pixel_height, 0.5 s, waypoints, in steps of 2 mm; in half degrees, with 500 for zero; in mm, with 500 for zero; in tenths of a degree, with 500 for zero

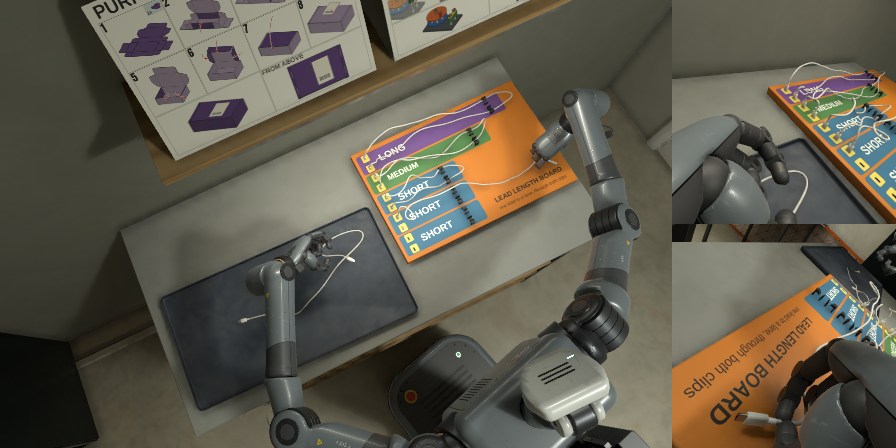R 531 1482 633, 0 100 -1, -81 0 -59, 0, tips 18 38 107, 24 50 108, 6 44 65, -13 42 57. L -89 1392 332, 76 64 -7, 6 -18 -98, 11, tips 17 -27 107, 26 -65 109, 6 -44 75, -13 -40 67. Base. Camera 1508, -5 96 29, 100 5 0

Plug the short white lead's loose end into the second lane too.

R541159013500500500512t500489501i502516501m500500510r500498510 L329254058500500500499t500501500i500500500m500500500r500500500
